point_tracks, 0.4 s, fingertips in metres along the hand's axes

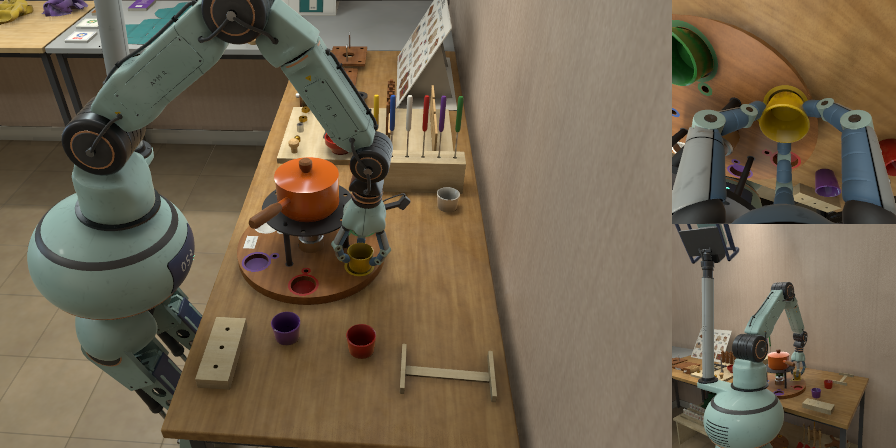R 51 62 1250, -6 74 67, -10 67 -74, 47, tips 0 -31 146, 28 16 146, -26 16 145. Base. Camera 882, -3 -79 -62
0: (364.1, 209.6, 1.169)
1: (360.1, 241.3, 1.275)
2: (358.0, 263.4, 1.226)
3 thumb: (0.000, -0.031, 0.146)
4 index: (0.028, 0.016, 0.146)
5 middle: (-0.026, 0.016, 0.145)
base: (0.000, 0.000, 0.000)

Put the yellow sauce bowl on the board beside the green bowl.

0: (363.1, 215.7, 1.179)
1: (359.0, 248.9, 1.279)
2: (357.4, 266.3, 1.240)
3 thumb: (0.000, -0.017, 0.141)
4 index: (0.010, 0.003, 0.138)
5 middle: (-0.010, 0.006, 0.139)
